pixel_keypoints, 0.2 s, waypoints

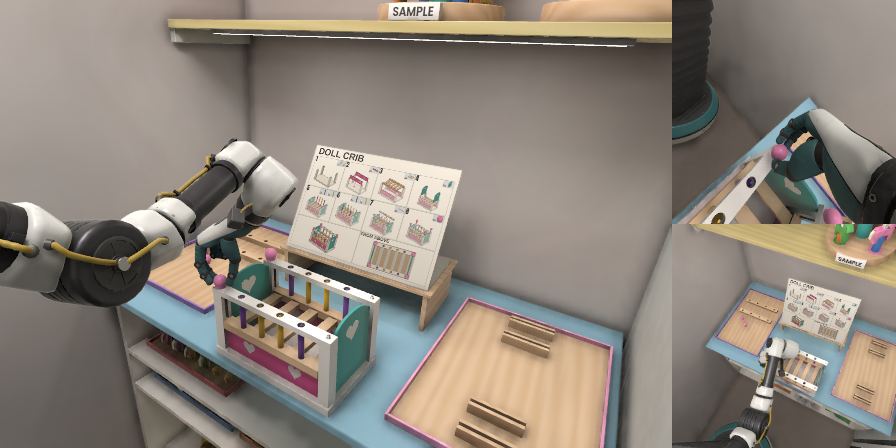R -222 103 804, -4 92 40, -97 -13 21, 22, tips 15 28 125, 23 65 125, 6 64 126, -10 40 66, -21 39 59. Base. Camera 601, 3 -92 -40

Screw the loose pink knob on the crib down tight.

R380494501392583498376576503t501504498i500497500m500498499r500500499l500500500 B500500500
